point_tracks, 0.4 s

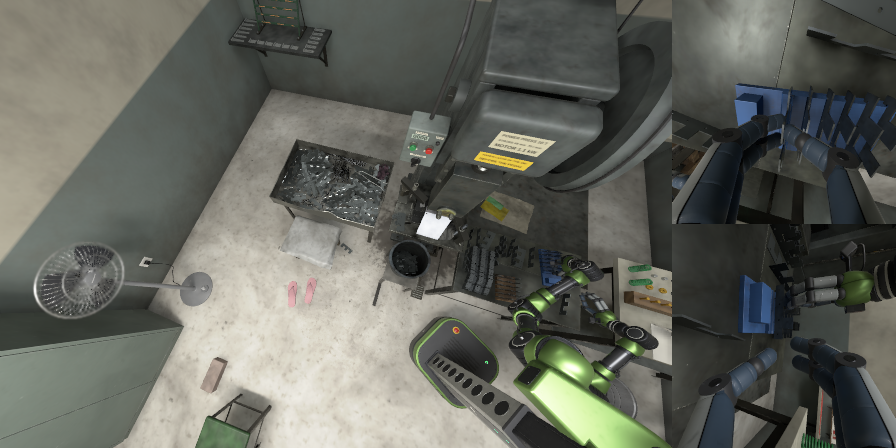R 1319 384 1187, -14 -73 67, -15 -66 -74, 15, tips 0 -17 145, 12 15 147, -12 16 147. L 1250 263 1276, 21 47 86, 19 -88 43, 0, tips 0 6 144, 12 -6 146, -12 -7 146. Base. Camera 2167, -9 -33 -94
0: (605.4, 318.4, 1.106)
1: (581.7, 296.8, 1.200)
2: (586.1, 294.1, 1.174)
3: (0.000, -0.017, 0.145)
4: (0.012, 0.015, 0.147)
5: (-0.012, 0.016, 0.147)
10: (568.9, 262.6, 1.173)
11: (553.9, 267.5, 1.281)
12: (554.7, 270.9, 1.272)
13: (0.000, 0.006, 0.144)
14: (0.012, -0.006, 0.146)
15: (-0.012, -0.007, 0.146)
base: (0.000, 0.000, 0.000)

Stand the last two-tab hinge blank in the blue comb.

0: (605.4, 318.4, 1.106)
1: (581.7, 296.9, 1.200)
2: (586.1, 294.1, 1.174)
10: (567.3, 263.1, 1.182)
11: (552.6, 267.9, 1.290)
12: (553.4, 271.3, 1.282)
13: (0.000, -0.017, 0.131)
14: (0.012, 0.014, 0.134)
15: (-0.012, 0.014, 0.135)
